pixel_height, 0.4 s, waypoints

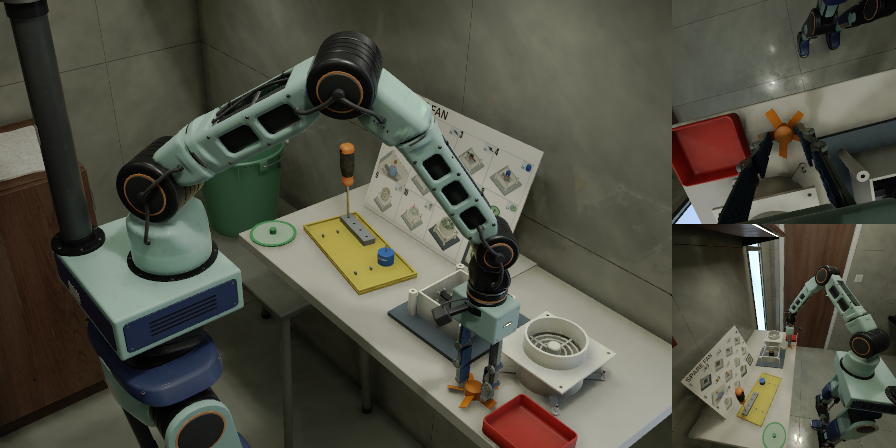R 237 920 951, 0 100 0, -62 0 78, 44. Base. Camera 955, 0 54 84, 100 0 0

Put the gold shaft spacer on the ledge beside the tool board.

R474339089501499500499 B500500500
